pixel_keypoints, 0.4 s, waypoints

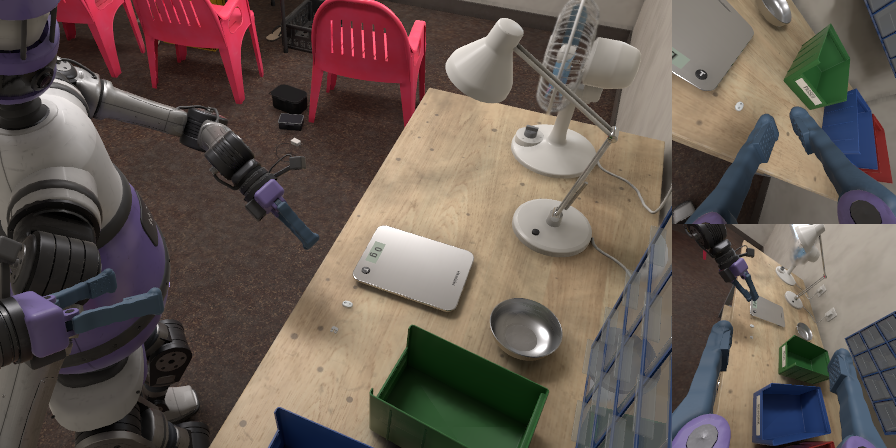R -248 81 675, 69 -23 69, 72 13 -68, 100. L -50 27 1035, 69 73 -1, 13 -13 -98, 15. Camera 1823, -1 -70 -71

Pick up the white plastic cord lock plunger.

R185653500270584500318617500 L442533482491599513482602507
